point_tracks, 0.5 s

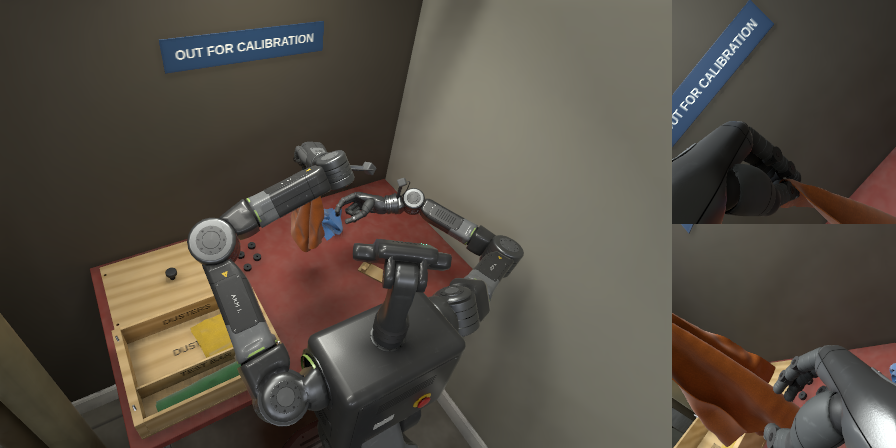R 24 -25 1334, -77 58 -28, -63 -58 52, 31, tips 15 24 124, 24 70 125, 6 70 126, -10 40 66, -21 39 59. L -73 -144 1166, -34 37 86, 19 93 -33, 0, tips 17 -41 125, 25 -51 126, 5 -48 126, -10 -43 56, -22 -42 51. Base. Camera 2026, 9 -71 -69
0: (371.6, 193.0, 1.367)
1: (348.0, 219.5, 1.321)
2: (337.5, 210.1, 1.347)
3: (0.015, 0.024, 0.124)
4: (0.024, 0.070, 0.125)
5: (0.006, 0.070, 0.126)
6: (-0.010, 0.040, 0.066)
7: (-0.021, 0.039, 0.059)
10: (321.8, 146.3, 1.062)
11: (308.4, 172.9, 1.163)
12: (307.2, 166.3, 1.169)
13: (0.017, -0.041, 0.125)
14: (0.025, -0.051, 0.126)
15: (0.005, -0.048, 0.126)
16: (-0.010, -0.043, 0.056)
17: (-0.022, -0.042, 0.051)
base: (0.000, 0.000, 0.000)

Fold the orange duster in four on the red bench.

0: (364.2, 199.4, 1.350)
1: (342.1, 227.0, 1.297)
2: (330.6, 217.7, 1.322)
3: (0.015, 0.023, 0.124)
5: (0.006, 0.070, 0.125)
10: (321.9, 146.3, 1.062)
11: (308.4, 172.9, 1.163)
12: (307.2, 166.3, 1.169)
13: (0.016, -0.059, 0.119)
14: (0.021, -0.043, 0.123)
15: (0.005, -0.040, 0.121)
16: (-0.011, -0.043, 0.056)
17: (-0.021, -0.042, 0.051)
